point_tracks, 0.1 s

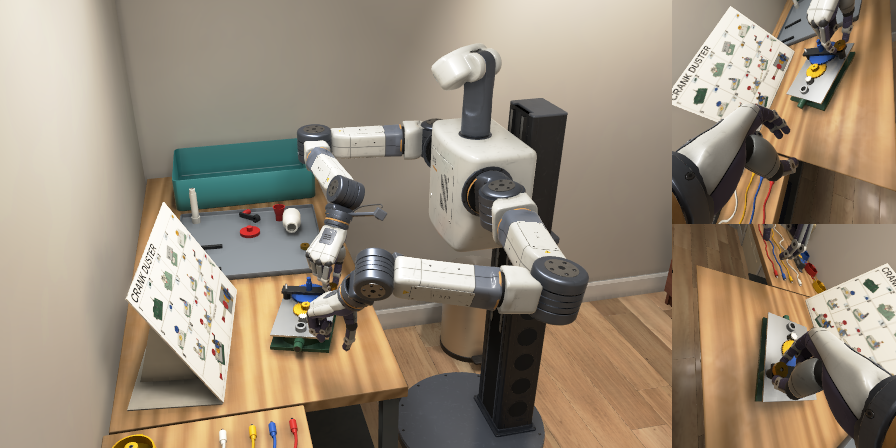R -10 144 1571, 2 89 46, -49 41 -77, 10, tips 15 30 124, 15 65 125, 7 44 63, -10 41 57, -22 41 51. L -2 226 1304, 2 89 46, 78 27 -57, 40, tips 15 -20 124, 23 -75 125, 6 -75 125, -10 -41 65, -22 -39 59. Base. Camera 926, -2 -89 -45
0: (329.2, 239.4, 1.516)
1: (333.7, 280.8, 1.583)
2: (327.5, 286.8, 1.560)
3: (0.015, 0.030, 0.124)
4: (0.015, 0.065, 0.125)
5: (0.007, 0.044, 0.063)
6: (-0.010, 0.041, 0.057)
7: (-0.022, 0.041, 0.051)
10: (332.9, 286.3, 1.249)
11: (346.2, 343.6, 1.287)
12: (322.5, 332.3, 1.321)
13: (0.015, -0.020, 0.124)
14: (0.023, -0.075, 0.125)
15: (0.006, -0.075, 0.125)
16: (-0.010, -0.041, 0.065)
17: (-0.022, -0.039, 0.059)
base: (0.000, 0.000, 0.000)

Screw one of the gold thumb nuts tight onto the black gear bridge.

0: (329.0, 239.5, 1.516)
1: (334.0, 282.6, 1.576)
2: (327.0, 285.2, 1.566)
3: (0.017, 0.042, 0.121)
4: (0.018, 0.052, 0.121)
5: (0.007, 0.045, 0.062)
7: (-0.022, 0.042, 0.051)
10: (333.1, 286.5, 1.249)
11: (346.4, 343.8, 1.286)
12: (322.7, 332.4, 1.321)
13: (0.015, -0.019, 0.124)
17: (-0.021, -0.039, 0.059)
